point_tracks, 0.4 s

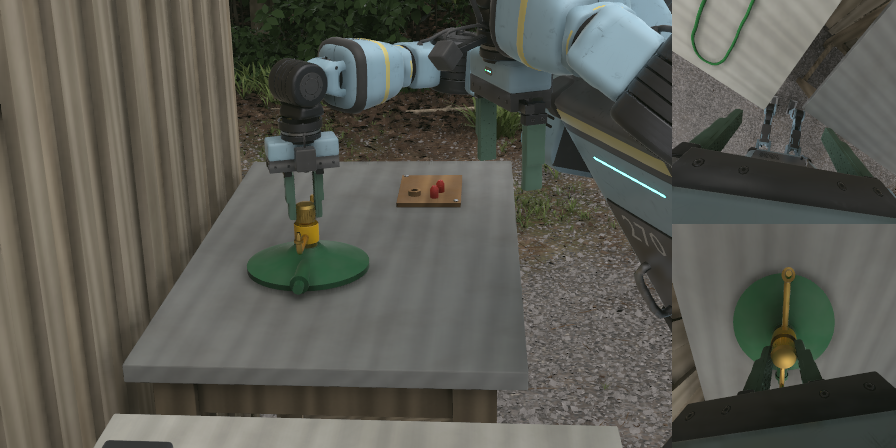R -49 -22 1797, 4 94 34, 98 -10 15, 31. L 191 -67 1244, 4 94 34, -27 -32 91, 110. Base. Camera 693, -4 -94 -34
0: (300.1, 136.9, 1.756)
1: (288.5, 210.7, 1.793)
2: (319.8, 207.5, 1.801)
10: (508.5, 55.4, 1.203)
11: (484.3, 147.3, 1.303)
12: (532.7, 178.8, 1.185)
base: (0.000, 0.000, 0.000)

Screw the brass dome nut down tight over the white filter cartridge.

0: (299.4, 137.4, 1.757)
1: (299.3, 208.5, 1.804)
2: (308.9, 210.6, 1.792)
10: (508.0, 55.1, 1.203)
11: (483.8, 147.1, 1.303)
12: (532.1, 178.6, 1.185)
